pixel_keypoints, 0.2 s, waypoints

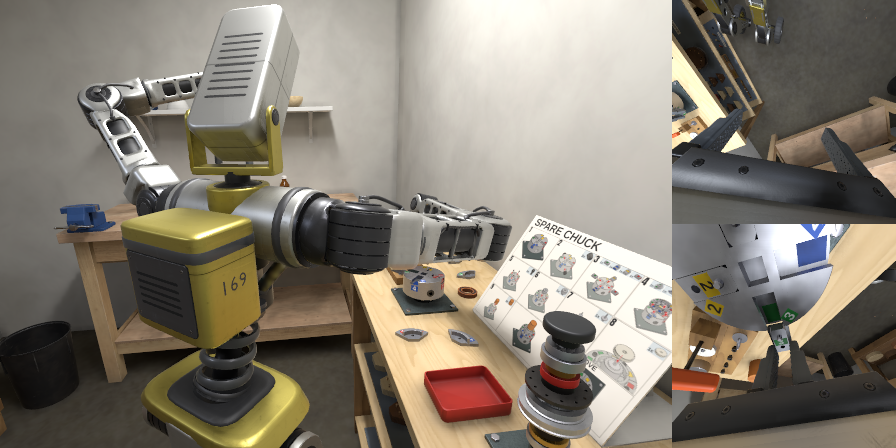R 177 120 1046, -30 81 50, -62 23 -75, 17. L -288 -179 978, 3 96 28, -86 -12 49, 110. Base. Camera 509, -3 -96 -28

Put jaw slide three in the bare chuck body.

R574510499560555493556559505 L393337500 B500500500
